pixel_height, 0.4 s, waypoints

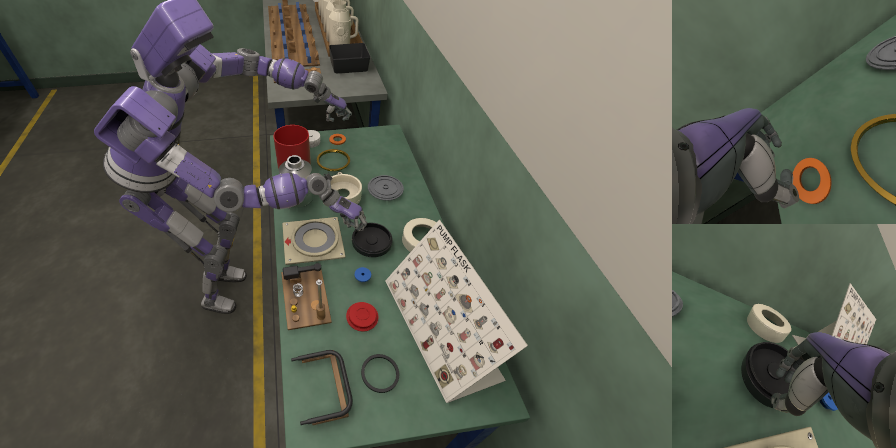R 69 1054 934, 17 98 -7, 91 -19 -36, 24, tips 15 26 124, 24 66 125, 6 66 125, -10 40 66. L 11 1016 1549, 0 100 0, -99 0 -14, 23, tips 16 -20 106, 17 -74 107, 6 -43 74, -10 -41 66. Base. Camera 1122, 0 75 67, 100 0 0

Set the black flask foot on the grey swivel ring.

R354225063500500499502t500500500i500501501m500501500r500499500 L337120106500500501501t500500500i501500501m500500500r500500499 B501500500
